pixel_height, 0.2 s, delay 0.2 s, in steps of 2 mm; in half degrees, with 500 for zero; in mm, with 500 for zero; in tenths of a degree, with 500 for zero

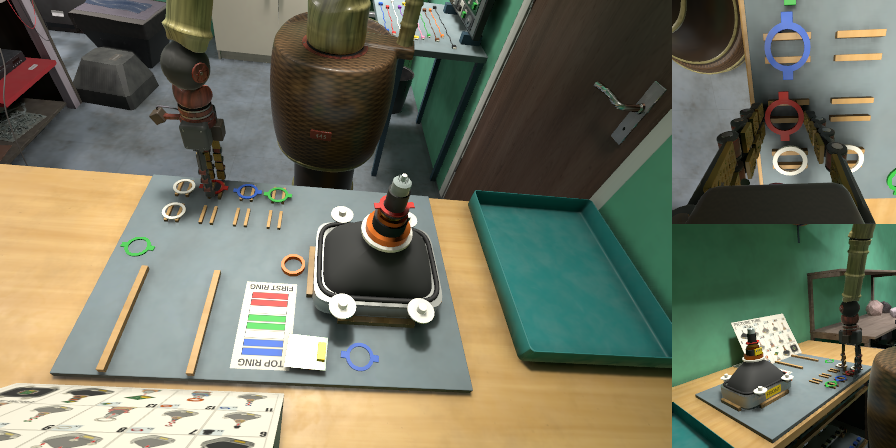R -235 594 631, 1 100 1, 0 1 -100, 50. Base. Camera 1400, 8 75 66, 99 -10 0

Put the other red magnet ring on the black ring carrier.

R212180402500500500484
